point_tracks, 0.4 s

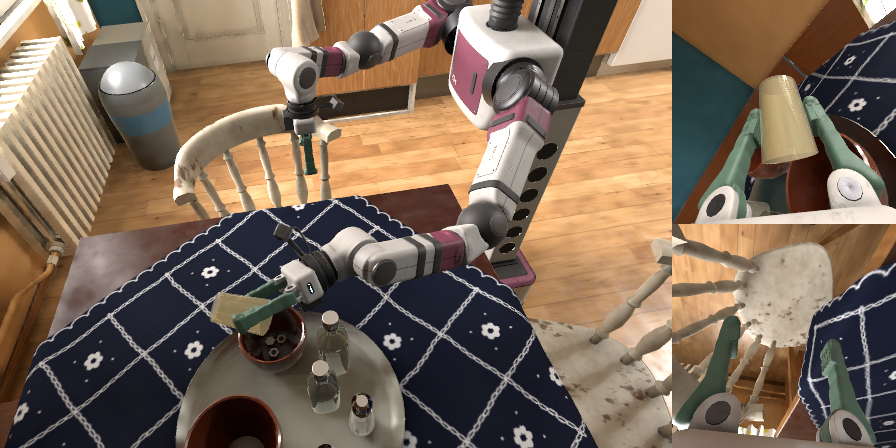R -68 -166 1005, 4 68 74, 17 72 -67, 100. L -144 136 633, -85 44 -30, -39 -12 91, 48. Camera 689, -4 -68 -74
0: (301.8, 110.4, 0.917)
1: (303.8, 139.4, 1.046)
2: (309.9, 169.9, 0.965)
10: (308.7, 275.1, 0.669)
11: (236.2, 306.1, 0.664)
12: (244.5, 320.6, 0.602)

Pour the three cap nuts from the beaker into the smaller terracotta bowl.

10: (307.3, 274.0, 0.670)
11: (236.3, 307.3, 0.666)
12: (242.1, 318.4, 0.605)
